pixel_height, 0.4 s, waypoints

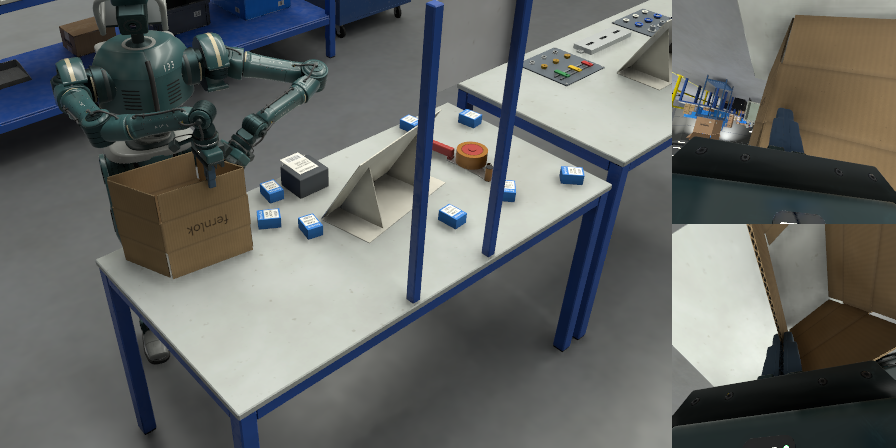R -349 1188 1763, 0 100 0, -52 0 85, 2. L -378 1285 1914, -62 57 -54, 66 0 -75, 0. Base. Camera 1468, 0 60 80, 100 1 0

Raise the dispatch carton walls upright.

R197192276501501499498 L208182183500500500501 B500500500
